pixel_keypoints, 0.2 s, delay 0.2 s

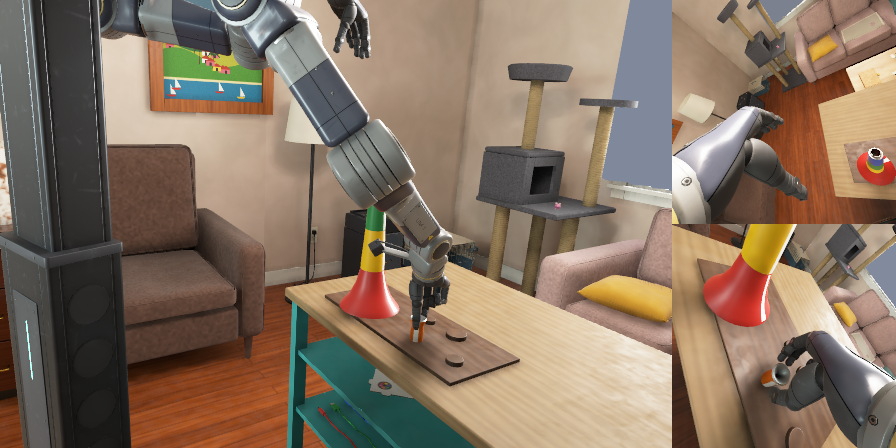R 177 201 1063, -6 97 25, 31 -22 92, 42, tips 15 19 124, 24 75 126, 6 76 125, -10 40 66, -21 40 59. L 38 -414 1180, -6 97 25, -60 16 -78, 96, tips 15 12 123, 21 -106 124, 4 -106 125, -13 -107 122, -28 -104 102. Camera 1272, 6 -97 -25

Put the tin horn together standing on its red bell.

R585574506577658511582644501t500505500i500491500m500494500r500500499l500500500 L518160500501236500528244500
